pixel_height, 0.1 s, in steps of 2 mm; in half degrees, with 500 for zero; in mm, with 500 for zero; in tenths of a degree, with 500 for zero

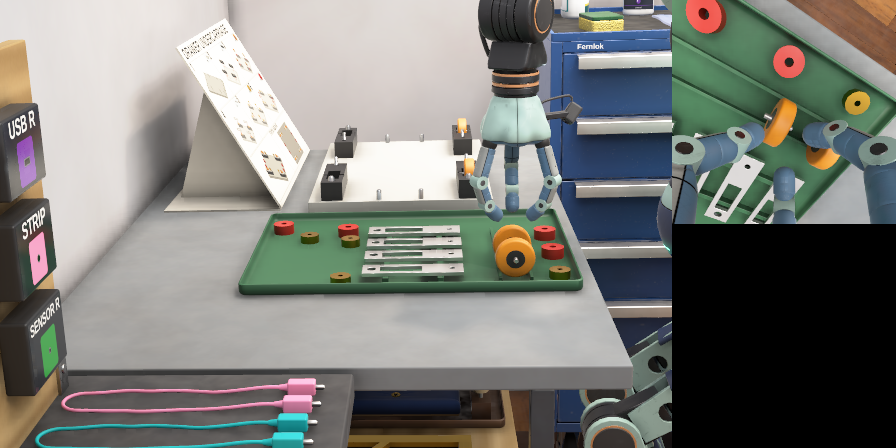R 216 397 1409, -1 100 0, -7 0 -100, 36, tips 0 -26 147, 22 13 147, -23 13 146. Base. Camera 1238, -1 28 96, 100 4 0

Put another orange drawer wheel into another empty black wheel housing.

R512210418500500500500t500501500i500500500m501499500 B500500500
